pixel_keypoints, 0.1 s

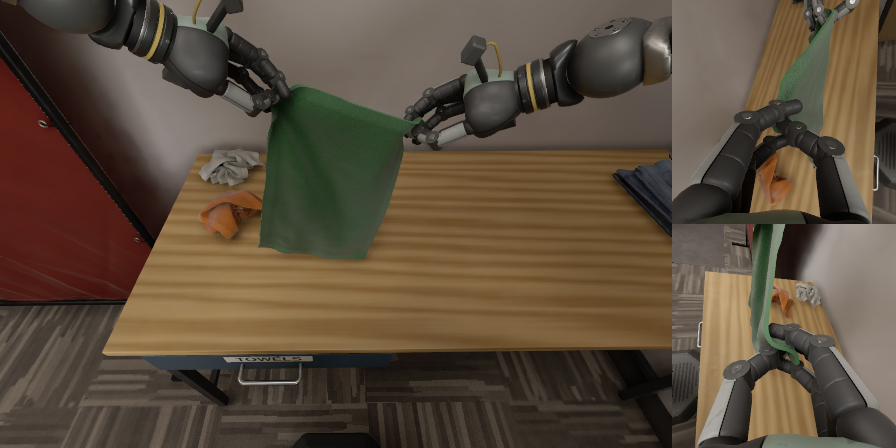R 124 -152 476, -76 11 64, 16 -92 35, 0, tips 0 -4 144, 23 -9 142, 0 14 148, -23 -6 142. L -93 -190 441, 65 11 75, 18 94 -28, 0, tips 0 0 142, 23 10 142, 0 -17 149, -23 4 142. Base. Head 0 49. Camera 1443, 0 -66 -75

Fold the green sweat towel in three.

R674273443587332468588320463t500519488i500499499m500483494r500500500 L358229492440305495438288494t500488492i500500500m500519493r500500500 B500500500 E500501
